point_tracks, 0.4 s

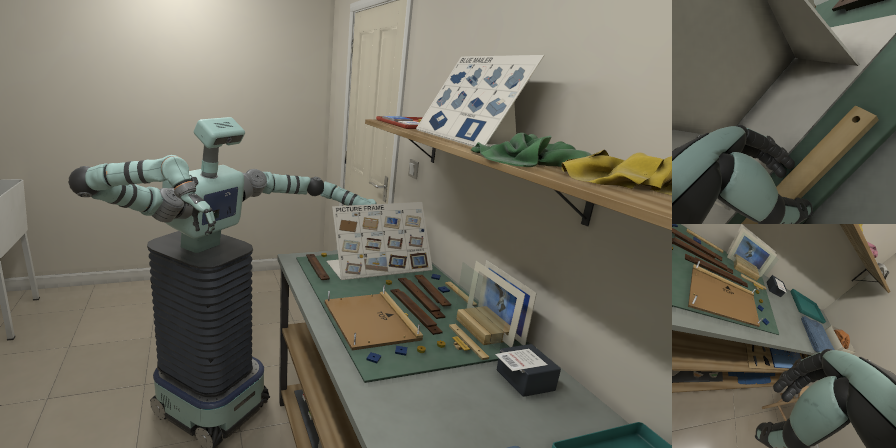R -407 17 1364, -5 94 33, 86 21 -46, 33, tips 13 17 105, 20 62 105, 6 62 105. L 168 125 2067, -6 94 33, -29 -33 90, 33, tips 13 -16 105, 20 -62 106, 5 -62 105. Base. Camera 1635, 5 -94 -33
0: (200.3, 190.5, 1.325)
1: (195.9, 226.6, 1.376)
2: (208.4, 230.3, 1.352)
3: (0.013, 0.017, 0.105)
4: (0.020, 0.062, 0.105)
5: (0.006, 0.062, 0.105)
10: (373.4, 225.7, 2.028)
11: (369.2, 247.9, 2.091)
12: (373.4, 252.3, 2.043)
13: (0.013, -0.016, 0.105)
14: (0.020, -0.062, 0.106)
15: (0.005, -0.062, 0.105)
base: (0.000, 0.000, 0.000)

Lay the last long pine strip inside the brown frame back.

0: (200.2, 190.5, 1.325)
1: (195.8, 226.6, 1.376)
2: (208.3, 230.2, 1.352)
3: (0.013, 0.017, 0.104)
5: (0.006, 0.061, 0.105)
10: (373.4, 226.1, 2.028)
11: (369.3, 248.4, 2.089)
12: (373.2, 252.5, 2.045)
13: (0.013, -0.020, 0.105)
14: (0.020, -0.059, 0.105)
15: (0.005, -0.059, 0.105)
